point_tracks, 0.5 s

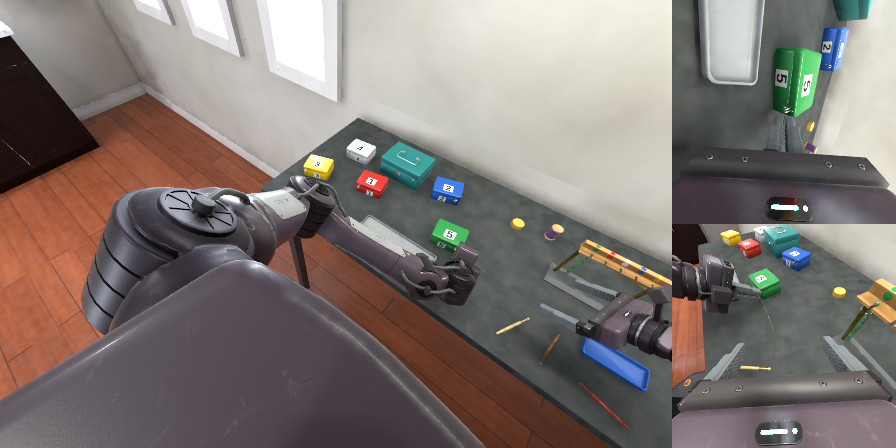R 511 165 636, -39 -23 89, 88 -38 28, 110. L 345 84 778, 46 -21 86, 30 -88 -38, 4. Camera 1573, 0 -60 -80
0: (634.8, 326.8, 0.529)
1: (544.0, 310.4, 0.618)
2: (582.0, 283.9, 0.655)
10: (457.1, 269.3, 0.674)
11: (463.1, 250.0, 0.773)
12: (459.0, 257.3, 0.782)

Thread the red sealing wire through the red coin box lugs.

0: (631.9, 327.1, 0.530)
1: (541.7, 310.8, 0.619)
2: (579.7, 284.3, 0.656)
10: (456.9, 270.7, 0.662)
11: (463.2, 250.1, 0.760)
12: (458.2, 259.5, 0.771)
